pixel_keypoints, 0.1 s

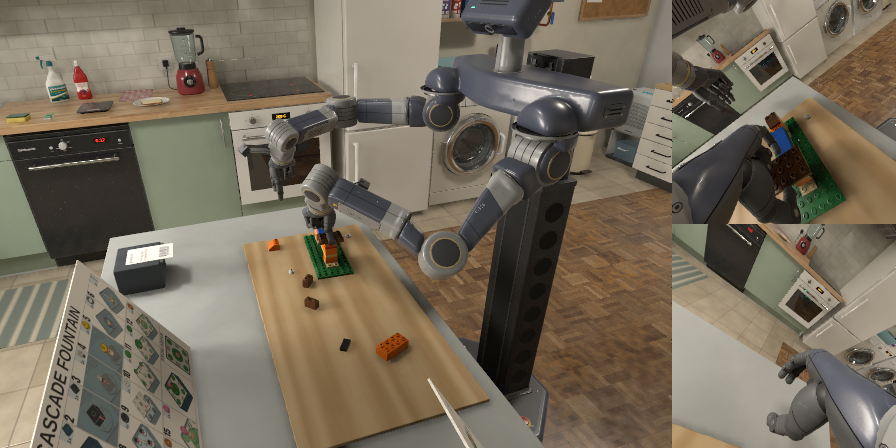R -171 -98 1394, 4 88 48, -21 -46 86, 50, tips 15 14 124, 24 79 126, 7 79 125, -10 40 66, -21 39 59. L -17 36 1205, 13 86 49, 21 46 -86, 32, tips 16 -15 108, 15 -79 110, 6 -45 63, -10 -43 56, -22 -41 51. Base. Camera 699, -3 -88 -47

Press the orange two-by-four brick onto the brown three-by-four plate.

R439394500t500499500i500500500m500500500r500500500l500500499 L490455475499527472494509479t499502504i499498503m500502507r500502503l501502505 B500500500
